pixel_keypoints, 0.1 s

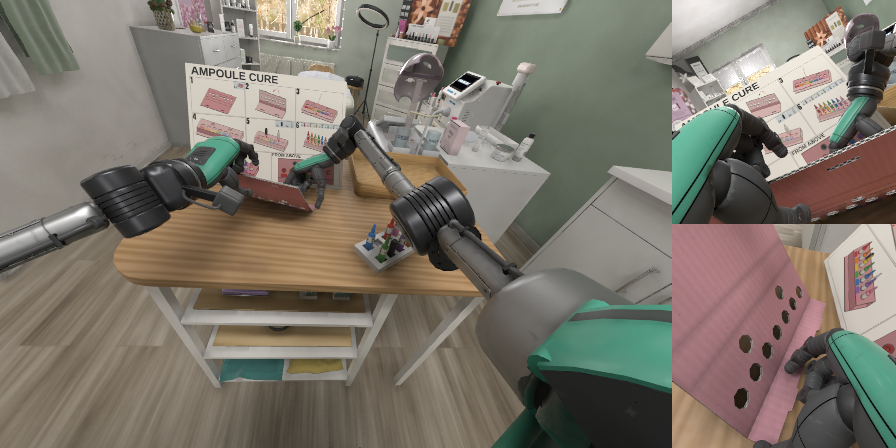R -91 -62 622, -17 95 24, -98 -20 8, 47, tips 15 4 123, 15 89 124, 6 43 74, -10 40 66, -22 39 60. L -168 -94 458, 15 16 98, -15 98 -13, 31, tips 15 -15 124, 15 -79 125, 6 -44 74, -10 -40 66, -21 -39 60. Base. Head -30 28. Camera 1201, 12 -76 -64

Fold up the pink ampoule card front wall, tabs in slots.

R471397502479469500452462503t500500500i498503500m500500500r500500500l500500500 L372385505412444504416412503t500500500i500500500m500500501r500500499l500500500 B500500500
